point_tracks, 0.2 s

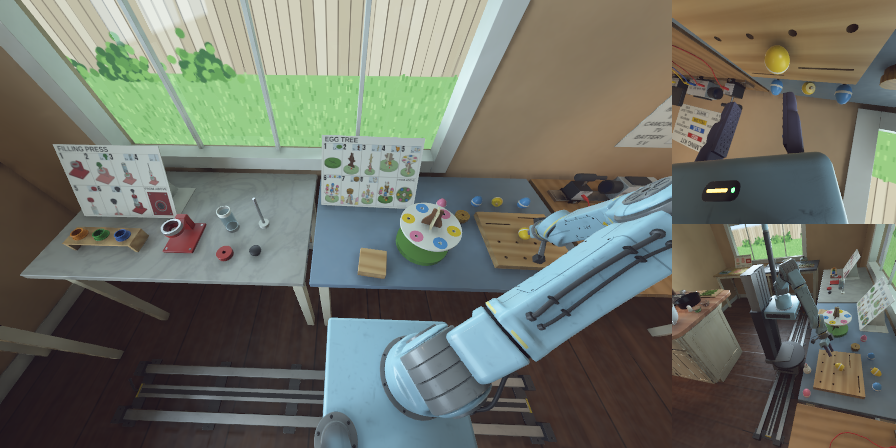R 695 30 790, 39 9 92, -92 5 39, 52. Base. Head 2 53. Camera 776, 0 -61 -80
0: (548.3, 229.2, 0.680)
1: (545.1, 231.2, 0.776)
2: (519.4, 231.8, 0.804)
base: (0.000, 0.000, 0.000)
head: (0.035, 0.920)

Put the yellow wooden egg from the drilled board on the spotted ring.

0: (550.1, 219.8, 0.698)
1: (542.8, 229.4, 0.798)
2: (518.5, 226.3, 0.822)
head: (0.034, 0.920)
